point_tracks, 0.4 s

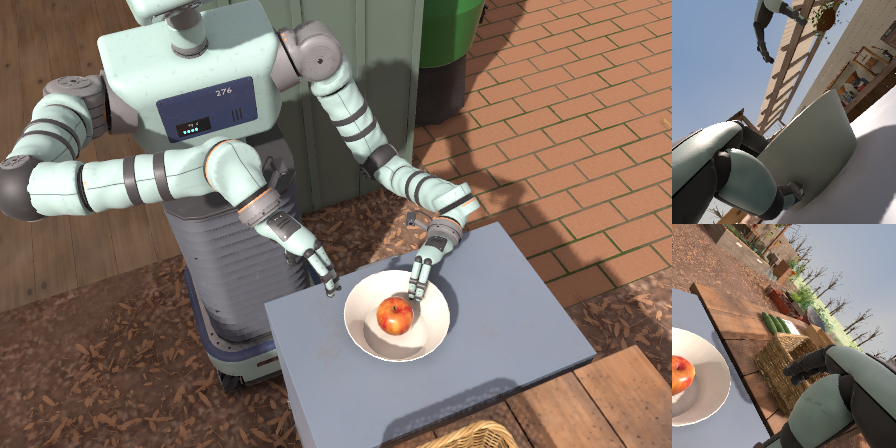R -36 74 877, 22 74 64, 69 34 -64, 81, tips 13 -9 104, 18 87 105, 3 87 105. L 144 127 1059, -27 96 9, 30 -1 95, 6, tips 14 -32 102, 17 -50 104, 3 -52 104. Camera 931, -5 -63 -77
0: (289.0, 212.7, 0.800)
1: (289.5, 259.8, 0.909)
2: (333.9, 286.5, 0.844)
3: (0.013, -0.009, 0.104)
4: (0.018, 0.087, 0.105)
5: (0.003, 0.087, 0.105)
10: (433.3, 229.6, 1.048)
11: (415.8, 292.2, 1.072)
12: (413.3, 294.0, 1.047)
13: (0.014, -0.032, 0.102)
14: (0.017, -0.050, 0.104)
15: (0.003, -0.052, 0.104)

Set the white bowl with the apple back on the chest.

0: (288.9, 212.6, 0.800)
1: (289.4, 259.8, 0.909)
2: (333.8, 286.5, 0.844)
5: (0.003, 0.087, 0.106)
10: (437.9, 210.1, 1.033)
11: (420.8, 273.6, 1.064)
12: (416.9, 275.8, 1.024)
13: (0.013, -0.020, 0.105)
14: (0.018, -0.058, 0.105)
15: (0.003, -0.058, 0.105)
